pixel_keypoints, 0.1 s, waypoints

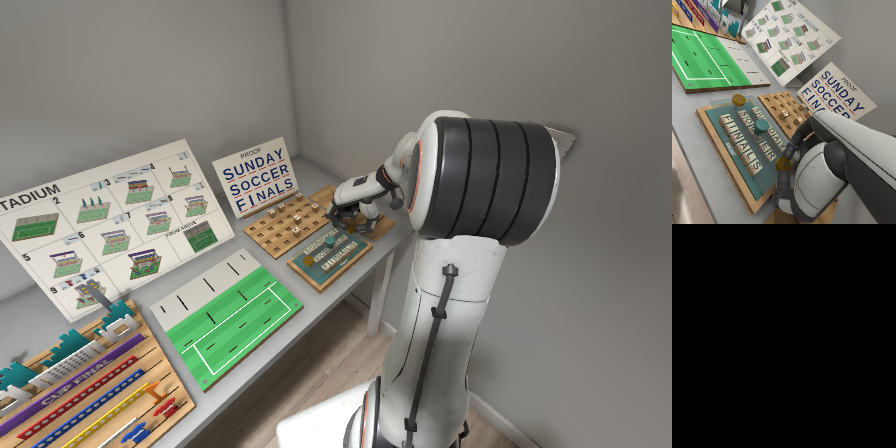R 43 19 834, 0 72 69, -95 -22 23, 7, tips 21 46 154, 26 87 155, 9 62 94, -14 58 84, -30 58 75. Camera 637, 0 -72 -70

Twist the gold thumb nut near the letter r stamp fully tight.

R516461499516511499510508498t505517492i502485493m500500497r499501497l500500499
